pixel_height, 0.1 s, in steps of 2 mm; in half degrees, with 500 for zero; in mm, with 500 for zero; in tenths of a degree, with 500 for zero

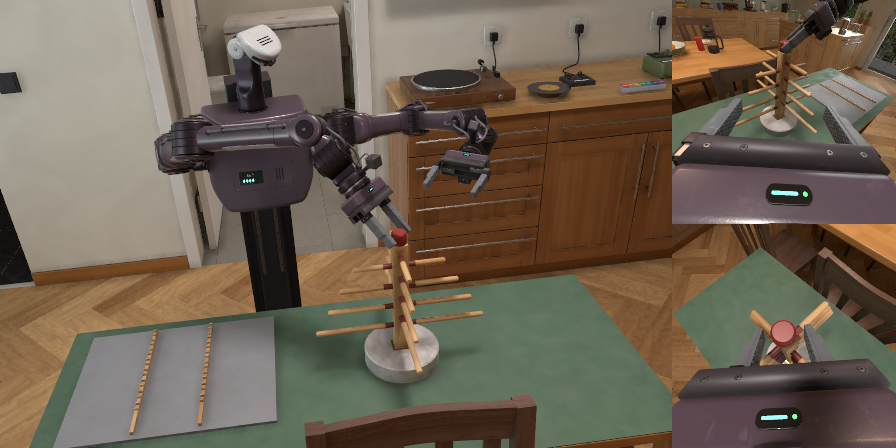R 82 640 1103, 60 70 -40, -56 0 -83, 52. L 229 651 1331, -52 23 -82, -84 0 54, 110. Base. Camera 1732, -3 48 88, 100 7 0

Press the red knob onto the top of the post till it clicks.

R389225555 L449187540 B500500500
